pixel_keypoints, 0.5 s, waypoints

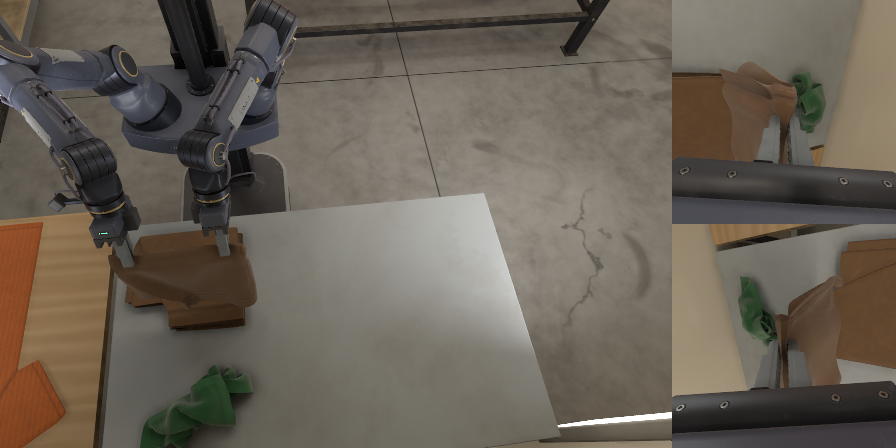R -425 71 919, 3 81 58, -14 -57 81, 8. L -233 50 939, 3 81 59, 14 58 -80, 8. Base. Camera 1998, 4 -44 -89

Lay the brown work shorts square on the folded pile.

R274478500292556502295546497 L378462500388539502389530497 B472440500
